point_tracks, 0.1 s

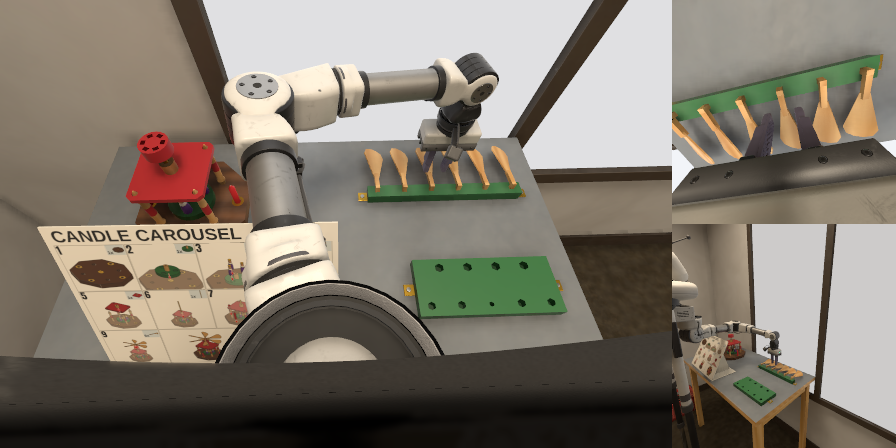R 228 -134 740, -1 49 87, -100 2 -2, 30. Base. Head -2 60. Camera 658, 0 -50 -87
0: (451.2, 125.3, 0.636)
1: (445.2, 164.6, 0.741)
2: (423.4, 165.0, 0.740)
base: (0.000, 0.000, 0.000)
head: (-0.033, 1.047)

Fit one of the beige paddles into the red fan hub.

0: (448.3, 133.5, 0.652)
1: (442.8, 170.8, 0.757)
2: (421.5, 171.2, 0.756)
